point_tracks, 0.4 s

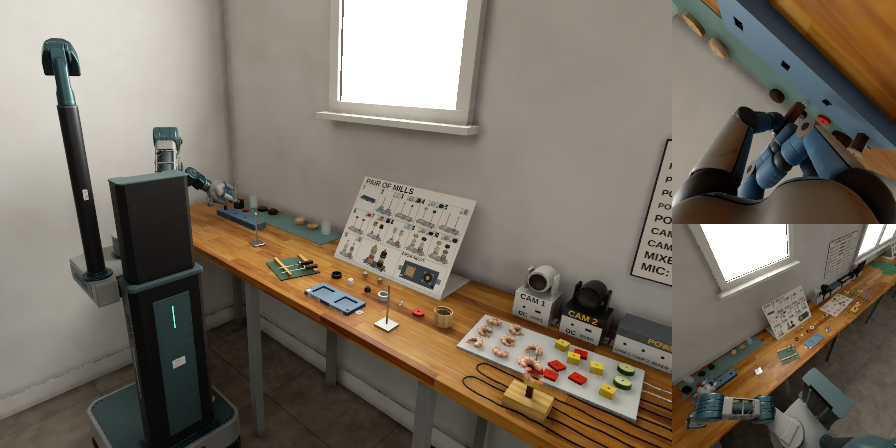R -504 -119 2131, 68 38 63, -57 -28 77, 9, tips 0 -13 157, -23 0 98, 0 14 157, 14 0 132. Base. Camera 1558, 2 -94 -33
0: (214.0, 189.0, 2.055)
1: (235.6, 200.0, 2.120)
2: (233.4, 198.7, 2.142)
3: (0.000, -0.013, 0.157)
4: (-0.023, 0.000, 0.098)
5: (0.000, 0.014, 0.157)
6: (0.014, 0.000, 0.132)
base: (0.000, 0.000, 0.000)

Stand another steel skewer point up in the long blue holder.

0: (212.8, 193.5, 2.072)
1: (233.3, 201.3, 2.156)
2: (231.2, 200.5, 2.169)
3: (0.000, -0.009, 0.155)
4: (-0.023, 0.000, 0.099)
5: (0.000, 0.007, 0.154)
6: (0.017, 0.000, 0.130)
